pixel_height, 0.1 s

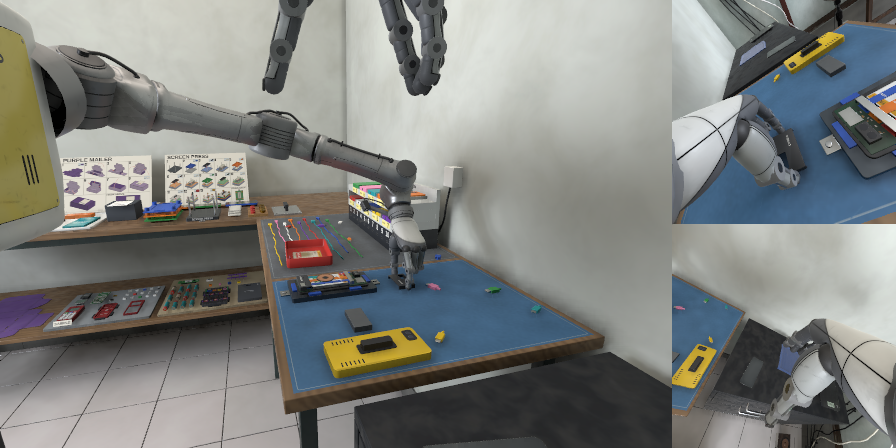R 10 -45 314, 0 100 0, 100 0 4, 104, tips 9 -10 133, 25 112 135, 7 113 135, -11 113 131. L 155 348 791, -8 100 -4, -29 1 96, 43, tips 12 -9 134, 16 -89 136, 7 -47 77, -11 -44 69. Base. Camera 364, 0 25 97, 100 2 0

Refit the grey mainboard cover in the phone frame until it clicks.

R346077409500500500500 L400276017499500500485t501477498i502519498m500500497r500500497 B500500500
